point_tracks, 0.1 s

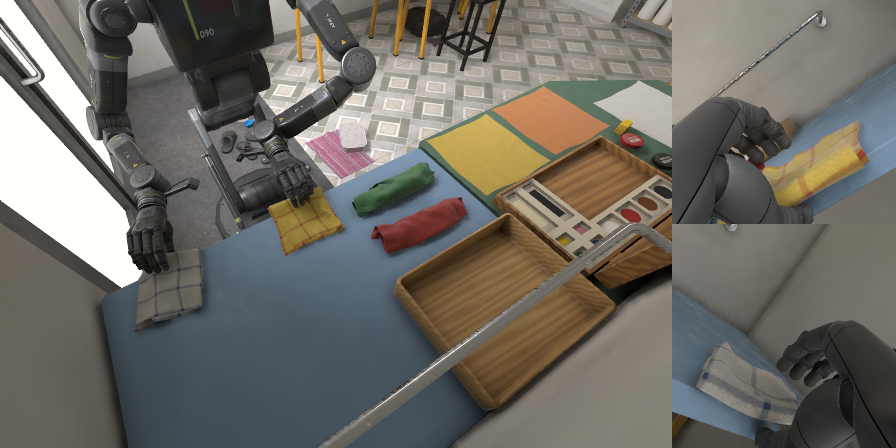R -383 88 733, 25 96 11, 18 6 -98, 55, tips 15 12 124, 21 82 125, 4 82 125, -13 82 122, -27 80 109. L -105 -55 825, 35 93 12, -26 -3 96, 54, tips 15 -12 124, 21 -80 125, 4 -82 125, -13 -82 121, -28 -83 109. Base. Camera 663, -2 -57 -82
0: (150.2, 210.8, 0.720)
1: (171.9, 258.9, 0.770)
2: (160.9, 264.8, 0.696)
3: (0.015, 0.012, 0.124)
4: (0.021, 0.082, 0.125)
5: (0.004, 0.082, 0.125)
6: (-0.013, 0.082, 0.122)
7: (-0.027, 0.080, 0.109)
10: (276.6, 156.7, 0.810)
11: (291.9, 201.9, 0.861)
12: (296.0, 200.9, 0.789)
13: (0.015, -0.012, 0.124)
14: (0.021, -0.080, 0.125)
15: (0.004, -0.082, 0.125)
16: (-0.013, -0.082, 0.121)
17: (-0.028, -0.083, 0.109)
base: (0.000, 0.000, 0.000)

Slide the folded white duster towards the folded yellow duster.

0: (150.3, 210.6, 0.722)
1: (171.5, 258.9, 0.768)
2: (161.6, 264.2, 0.702)
3: (0.015, 0.015, 0.124)
4: (0.021, 0.078, 0.125)
5: (0.004, 0.078, 0.125)
6: (-0.013, 0.078, 0.122)
10: (276.4, 156.5, 0.811)
11: (291.9, 201.7, 0.858)
12: (295.5, 200.7, 0.794)
13: (0.015, -0.016, 0.124)
14: (0.021, -0.077, 0.125)
15: (0.004, -0.078, 0.125)
16: (-0.013, -0.076, 0.121)
17: (-0.028, -0.079, 0.109)
